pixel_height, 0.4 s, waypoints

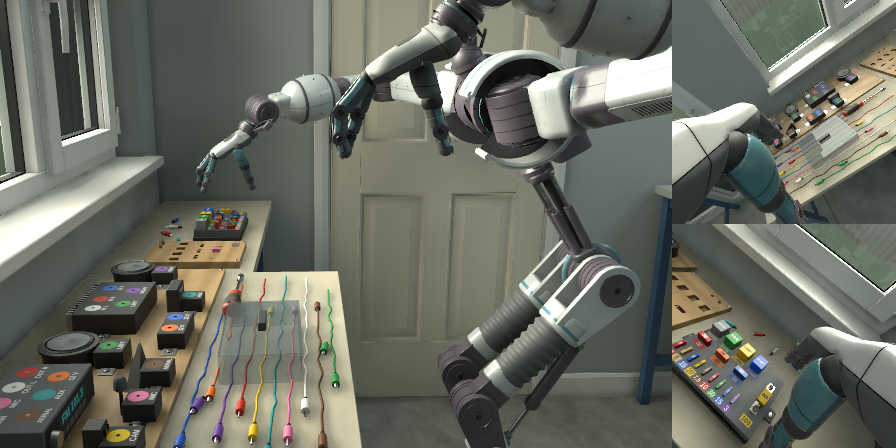R -325 372 1901, 0 100 -1, -96 0 -29, 119, tips 22 -14 152, 30 130 154, 6 130 155. L 85 118 921, 0 100 0, 100 0 -1, 119, tips 22 14 152, 30 -130 154, 6 -130 154. Base. Camera 487, 0 25 97, 100 0 0

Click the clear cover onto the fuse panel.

R226185115t500500500i500500500m500500500 B500500538
